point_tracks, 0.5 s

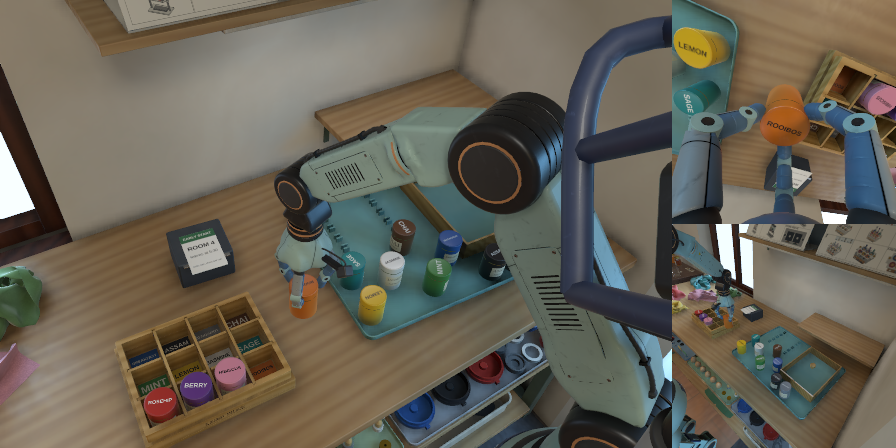R -59 114 1023, -6 70 71, -94 20 -27, 46, tips 0 -31 146, 28 17 146, -26 16 146. Base. Camera 974, 5 -71 -71
0: (303.9, 240.7, 0.937)
1: (319.8, 280.8, 1.031)
2: (285.3, 289.0, 1.014)
3: (0.000, -0.031, 0.146)
4: (0.028, 0.017, 0.146)
5: (-0.026, 0.016, 0.146)
base: (0.000, 0.000, 0.000)

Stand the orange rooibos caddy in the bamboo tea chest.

0: (262.1, 279.5, 0.875)
1: (278.8, 319.9, 0.967)
2: (249.6, 327.1, 0.953)
3: (0.000, -0.001, 0.131)
4: (-0.008, -0.005, 0.124)
5: (0.008, -0.007, 0.123)
